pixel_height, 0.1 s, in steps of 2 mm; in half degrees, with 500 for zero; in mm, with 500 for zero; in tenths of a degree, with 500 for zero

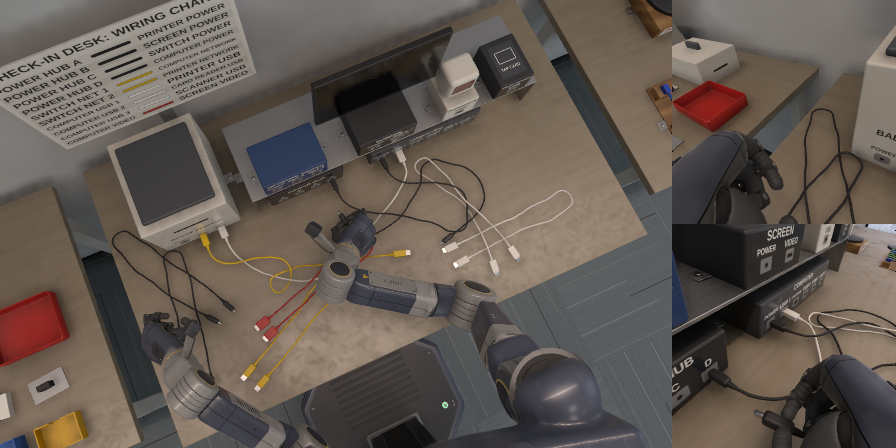R 24 1197 239, -29 88 37, 79 1 61, 0, tips 18 37 106, 18 59 109, 7 45 63, -10 42 56, -22 42 51. L -333 1122 17, 10 88 46, 98 0 -22, 13, tips 17 -27 107, 17 -67 108, 7 -43 74, -10 -40 66, -22 -39 59. Base. Camera 1996, 0 98 19, 100 0 0

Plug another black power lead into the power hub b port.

R323222397500521500499t504527480i507472477m500500500r500500500l500500500 L176316437500500500501t500500500i499499500m500500500r500500500l500501500 B500500500
